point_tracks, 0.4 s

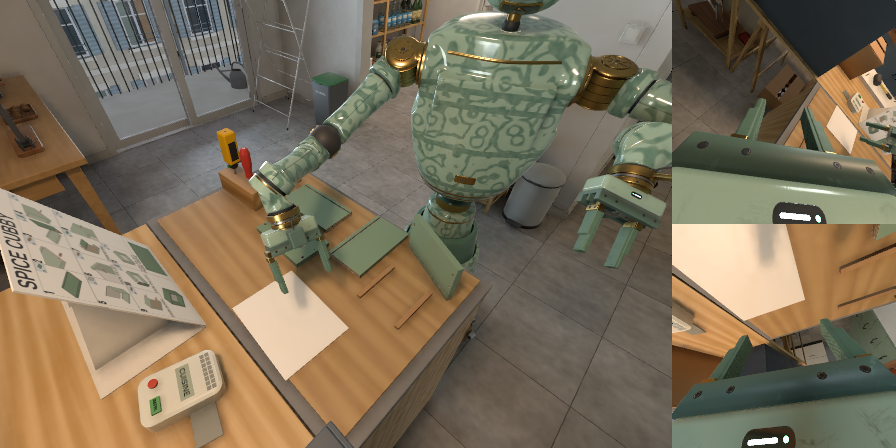R -65 112 695, 30 92 23, 84 -37 39, 96. L 444 49 547, -45 89 -6, -89 -45 -1, 50. Base. Camera 704, -1 -73 -68
0: (286.2, 223.7, 0.667)
1: (280.6, 287.4, 0.672)
2: (328.0, 263.8, 0.718)
10: (625.1, 189.4, 0.554)
11: (578.8, 242.8, 0.547)
12: (615.4, 261.4, 0.547)
base: (0.000, 0.000, 0.000)

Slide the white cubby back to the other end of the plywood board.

0: (285.4, 223.2, 0.669)
1: (279.8, 286.8, 0.674)
2: (327.2, 263.2, 0.719)
10: (623.6, 188.2, 0.555)
11: (577.5, 241.6, 0.547)
12: (614.1, 260.1, 0.548)
base: (-0.019, -0.052, 0.168)
